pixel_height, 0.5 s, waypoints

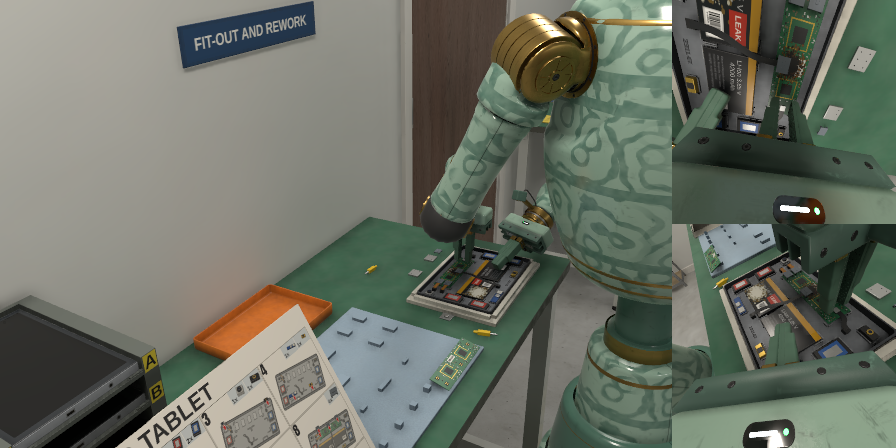R 328 684 1250, -72 49 -49, -56 0 83, 0. L 256 680 1290, -1 100 0, -83 -1 55, 15. Base. Camera 717, -2 41 91, 100 5 0

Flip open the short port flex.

R498264028501499498500 L462256030500500500500 B500500500
